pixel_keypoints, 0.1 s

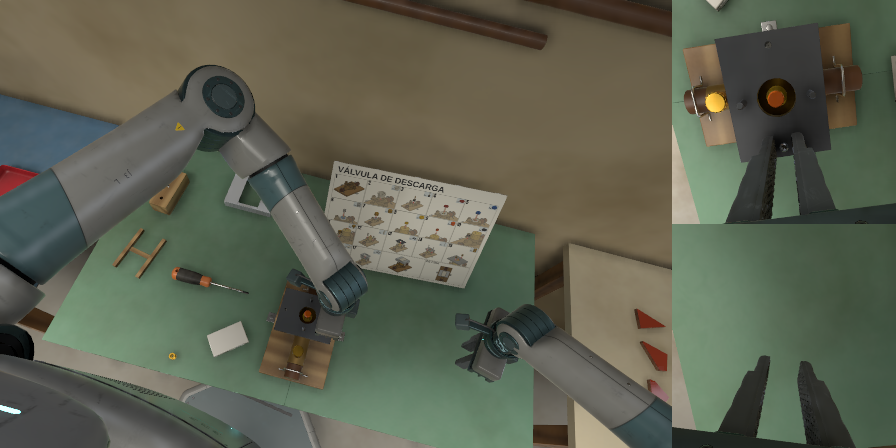R 288 292 885, -10 45 89, 48 -76 43, 31. L -15 214 897, -9 44 90, 24 -86 45, 18. Base. Camera 1037, 10 -44 -89

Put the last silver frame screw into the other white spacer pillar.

R651680500623709500631679500 L489601476487612478483637478 B500500500
